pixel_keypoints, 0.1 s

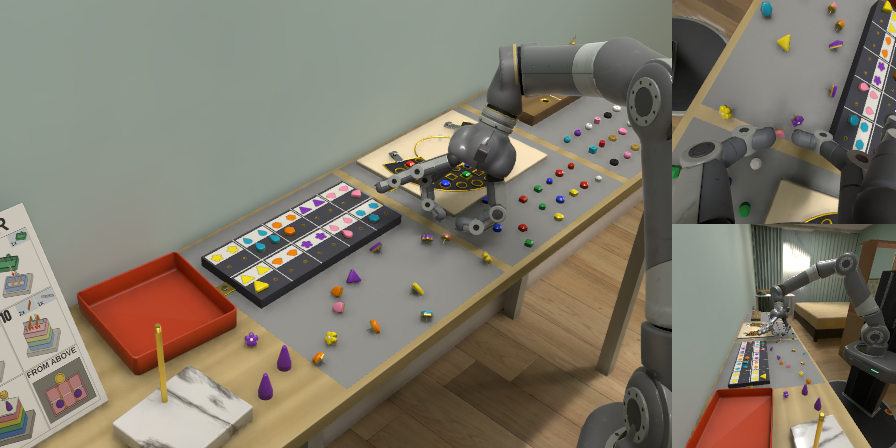R 190 -2 1537, -40 89 21, -89 -43 16, 18, tips 0 -22 158, 30 125 156, 0 20 160, -30 125 157. Base. Camera 939, 5 -80 -59

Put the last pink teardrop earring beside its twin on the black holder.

R640410504618513504601500504t500500500i500501499m500500500r500500500 B500500500
